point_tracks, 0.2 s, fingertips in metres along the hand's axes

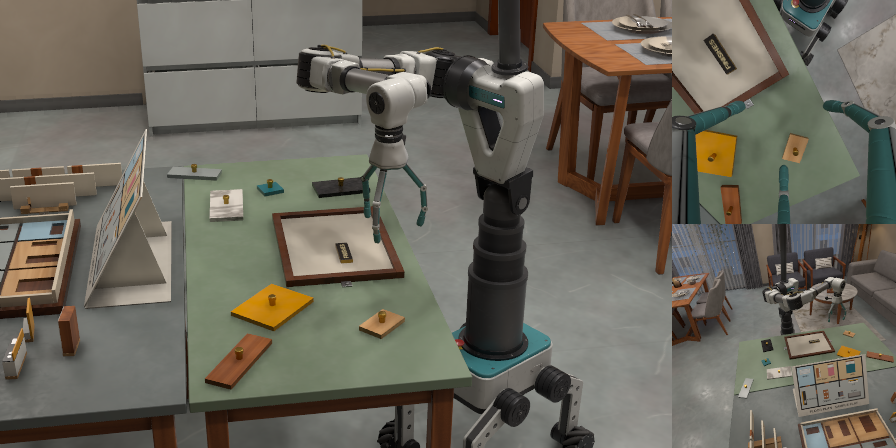R 115 0 2168, 2 89 45, 62 34 -71, 127, tips 0 -69 200, 61 35 200, -61 35 200. Base. Camera 1121, -1 -90 -44
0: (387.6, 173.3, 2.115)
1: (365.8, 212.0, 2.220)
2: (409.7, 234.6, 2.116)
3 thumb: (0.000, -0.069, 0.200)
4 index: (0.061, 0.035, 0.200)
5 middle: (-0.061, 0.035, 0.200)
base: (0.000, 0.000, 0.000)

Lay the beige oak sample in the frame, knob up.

0: (382.6, 202.1, 2.082)
1: (363.1, 241.9, 2.179)
2: (401.6, 262.9, 2.089)
3 thumb: (0.000, -0.058, 0.200)
4 index: (0.051, 0.030, 0.200)
5 middle: (-0.051, 0.030, 0.200)
